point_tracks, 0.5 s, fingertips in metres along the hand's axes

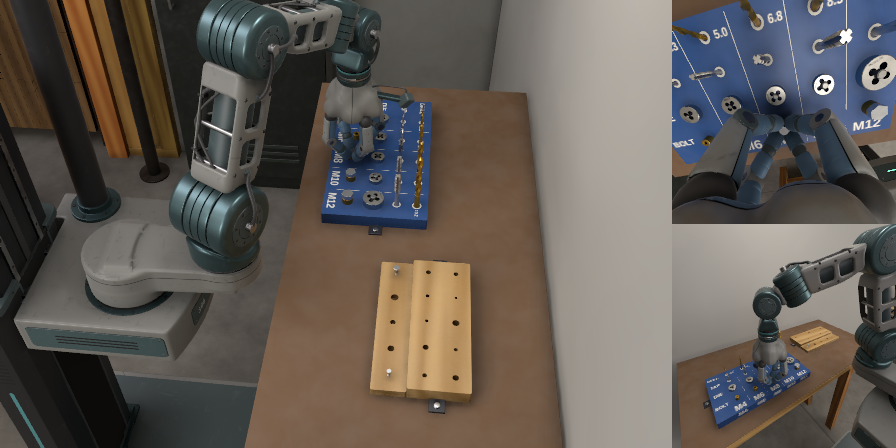R 33 -142 1452, 2 70 71, -90 32 -29, 9, tips 0 -14 157, 14 0 157, 0 14 157, -14 0 157. Base. Camera 980, -2 -70 -71
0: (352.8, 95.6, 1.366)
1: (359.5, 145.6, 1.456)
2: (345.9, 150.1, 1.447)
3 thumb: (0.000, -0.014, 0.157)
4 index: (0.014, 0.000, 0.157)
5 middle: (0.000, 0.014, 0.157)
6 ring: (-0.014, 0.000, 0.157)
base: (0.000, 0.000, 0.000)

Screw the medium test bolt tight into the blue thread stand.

0: (352.6, 95.8, 1.366)
1: (357.0, 149.9, 1.447)
2: (348.6, 145.8, 1.456)
3 thumb: (0.000, -0.002, 0.151)
4 index: (-0.004, 0.000, 0.147)
5 middle: (0.000, -0.004, 0.147)
6 ring: (0.005, 0.000, 0.146)
